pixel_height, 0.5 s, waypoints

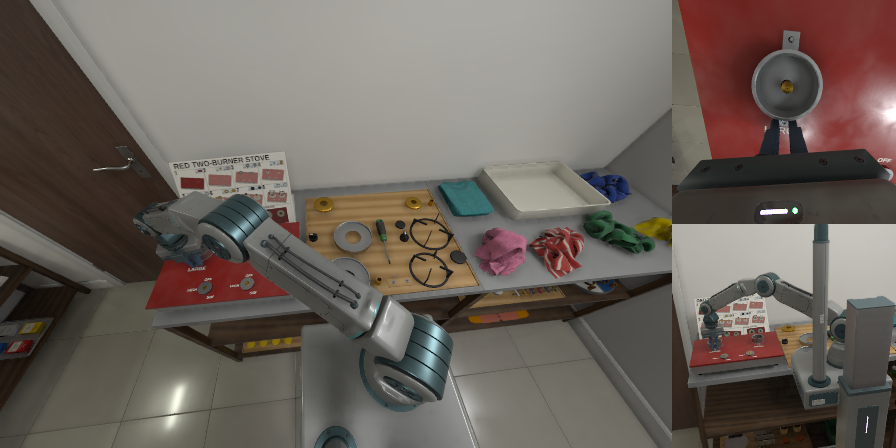R -471 668 374, -1 100 -1, 96 1 28, 12. Base. Camera 760, 0 78 63, 100 0 0

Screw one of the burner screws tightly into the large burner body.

R196262091500459500488 B500500500
